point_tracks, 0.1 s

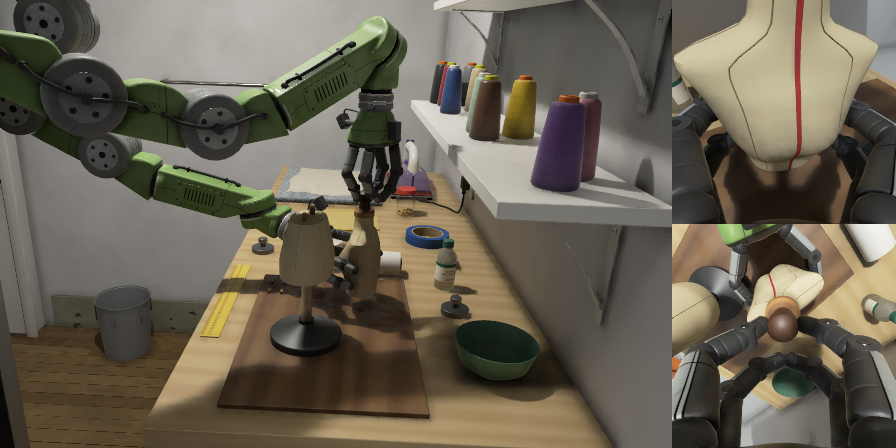R 65 -52 976, -2 95 31, 72 -20 67, 22, tips 18 -19 147, 18 18 147, -18 8 142, -18 -6 142. L 48 82 1033, 83 45 -33, -48 26 -84, 85, tips 18 52 147, 18 -49 147, -18 -46 146, -18 46 146. Base. Camera 1410, 4 -94 -33
0: (374.0, 126.1, 0.939)
1: (363.5, 195.7, 0.962)
2: (379.1, 191.8, 0.990)
3: (0.018, -0.019, 0.147)
4: (0.018, 0.018, 0.147)
5: (-0.018, 0.008, 0.142)
6: (-0.018, -0.006, 0.142)
10: (308.9, 237.5, 1.073)
11: (347.8, 276.1, 0.989)
12: (372.2, 257.8, 1.077)
13: (0.018, 0.052, 0.147)
14: (0.018, -0.049, 0.147)
15: (-0.018, -0.046, 0.146)
16: (-0.018, 0.046, 0.146)
base: (0.000, 0.000, 0.000)

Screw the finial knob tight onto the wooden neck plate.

0: (369.4, 126.5, 0.934)
1: (360.1, 194.8, 0.968)
2: (374.1, 194.1, 0.974)
3: (0.018, -0.007, 0.143)
4: (0.018, 0.002, 0.141)
5: (-0.018, 0.005, 0.141)
6: (-0.018, -0.003, 0.141)
10: (308.5, 237.4, 1.073)
11: (349.4, 274.3, 0.995)
12: (370.5, 258.3, 1.071)
13: (0.018, 0.014, 0.142)
14: (0.019, 0.004, 0.131)
15: (-0.017, 0.007, 0.128)
16: (-0.017, -0.005, 0.129)
